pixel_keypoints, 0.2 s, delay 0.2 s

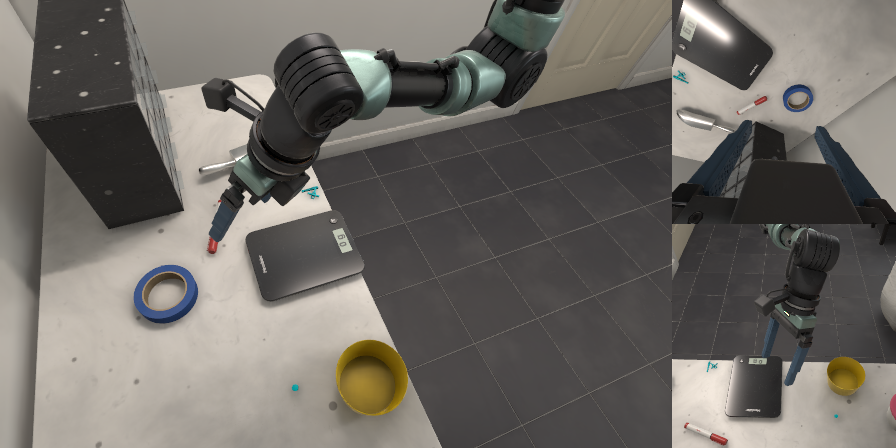R -124 -16 513, -45 41 80, -55 58 -60, 80. Camera 721, 6 -57 -82

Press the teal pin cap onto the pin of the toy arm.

R442463559442518536380554536
